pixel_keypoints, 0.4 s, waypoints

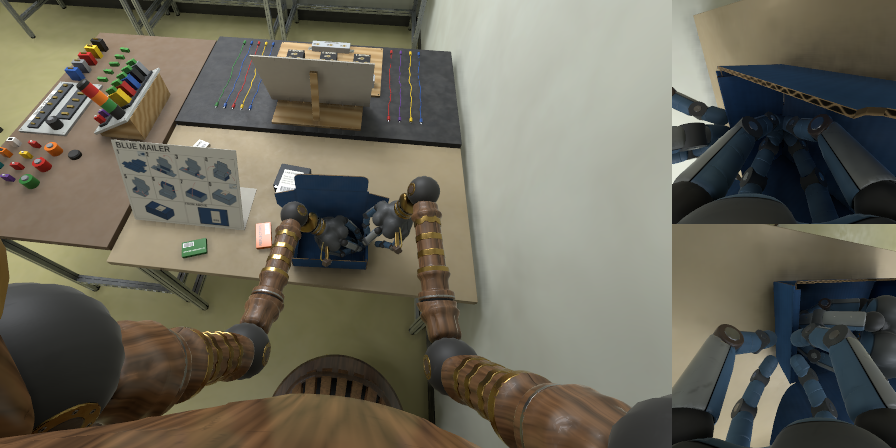R 124 42 1048, -37 45 82, -62 -77 14, 32, tips 0 -27 179, 27 -1 178, 1 25 178, -27 0 179. L 78 78 1107, 72 37 59, -52 85 10, 0, tips 0 8 178, 9 0 180, 1 -9 180, -9 -1 180. Base. Camera 1020, 0 -50 -87

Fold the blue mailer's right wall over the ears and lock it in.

R552496507541530506529509508t500500500i505504505m497508504r500500500 L498514501521535501524528501t500469475i452500456m500548457r548501458 B500500500
